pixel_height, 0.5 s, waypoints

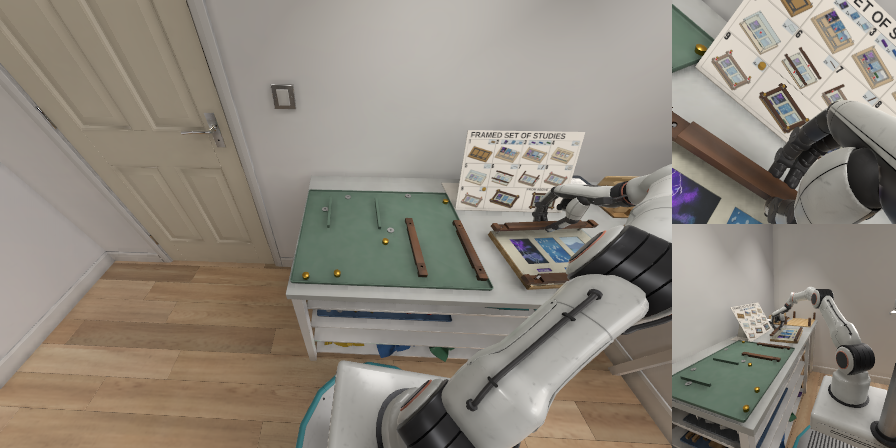R 714 538 539, 0 100 2, -6 -2 100, 19, tips 21 48 176, 34 88 178, 8 88 177, -15 61 80, -31 59 72. Base. Camera 609, 0 71 71, 100 0 0

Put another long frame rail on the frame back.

R543223064500500500485t504535486i497481493m499483492r500500499l501500500 B500500500
